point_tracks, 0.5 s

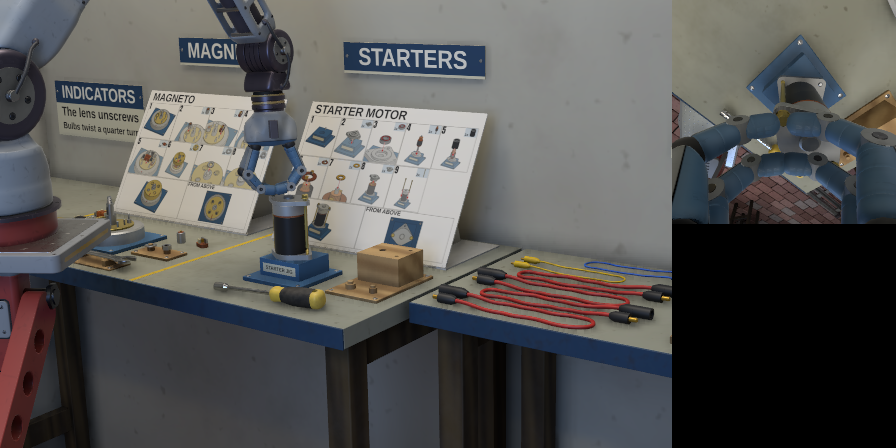R -109 -52 1986, 6 99 15, 98 -9 18, 4, tips 18 -10 130, 18 10 130, -18 5 129, -18 -5 130. Base. Camera 573, -4 -97 -24
0: (269.1, 126.2, 1.969)
1: (267.0, 194.4, 1.984)
2: (280.6, 193.3, 1.988)
3: (0.018, -0.010, 0.130)
4: (0.018, 0.010, 0.130)
5: (-0.018, 0.005, 0.129)
6: (-0.018, -0.005, 0.130)
base: (0.000, 0.000, 0.000)

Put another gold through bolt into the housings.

0: (265.4, 127.8, 1.973)
1: (260.3, 194.1, 2.004)
2: (265.7, 195.9, 1.987)
3: (0.018, 0.008, 0.116)
4: (0.018, -0.018, 0.108)
5: (-0.018, -0.021, 0.107)
6: (-0.018, 0.021, 0.108)
